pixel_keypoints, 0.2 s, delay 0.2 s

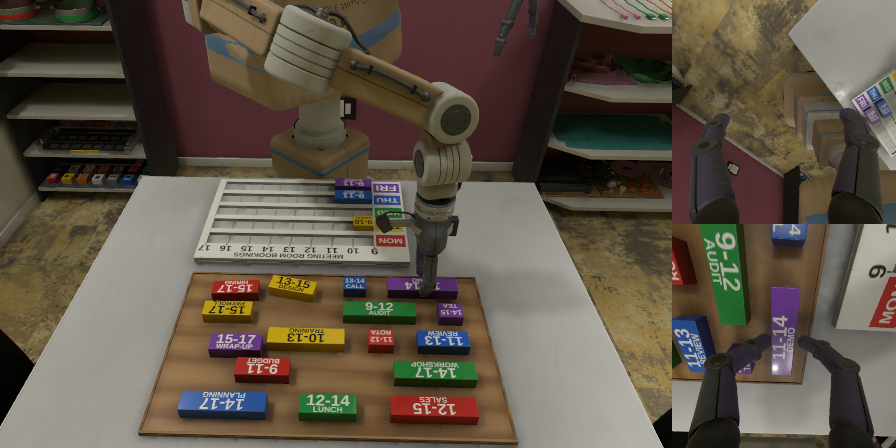R 148 94 876, -1 78 63, 1 -63 78, 31, tips 0 -23 146, 0 25 147. L 373 -382 1064, -1 78 63, -67 47 -58, 126, tips 0 75 146, 0 -74 147. Base. Camera 661, 0 -78 -63

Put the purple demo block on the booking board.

R594504506586596514584576496t500512497i500484495 L691138500 B500500500
